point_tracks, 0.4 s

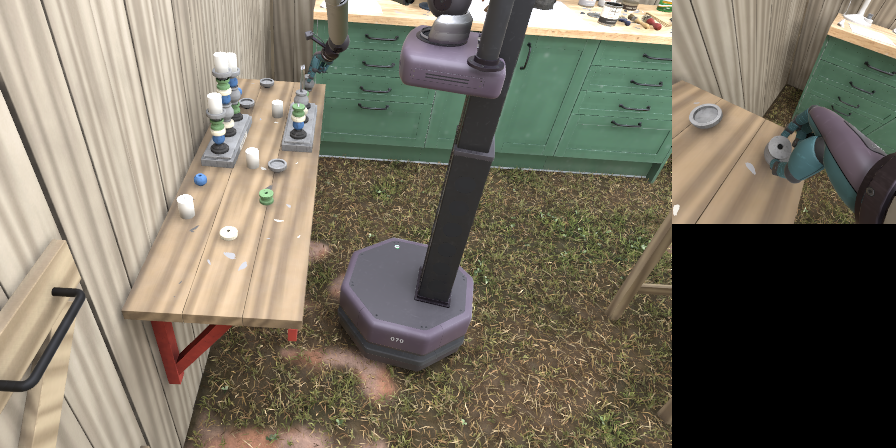R -106 -585 1890, -46 70 54, -6 -64 77, 23, tips 15 19 124, 15 72 125, 6 43 73, -10 40 65, -21 39 59. Base. Camera 1625, 6 -77 -64
0: (321.9, 48.6, 1.825)
1: (308.5, 78.0, 1.873)
2: (308.3, 73.6, 1.907)
3: (0.015, 0.019, 0.124)
4: (0.015, 0.072, 0.125)
5: (0.006, 0.043, 0.073)
6: (-0.010, 0.040, 0.065)
7: (-0.021, 0.039, 0.059)
base: (0.000, 0.000, 0.000)

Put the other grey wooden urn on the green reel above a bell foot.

0: (323.0, 43.0, 1.795)
1: (309.2, 72.2, 1.850)
2: (309.1, 69.5, 1.871)
3: (0.016, 0.035, 0.122)
4: (0.016, 0.057, 0.122)
5: (0.006, 0.043, 0.069)
6: (-0.010, 0.040, 0.061)
7: (-0.020, 0.040, 0.055)
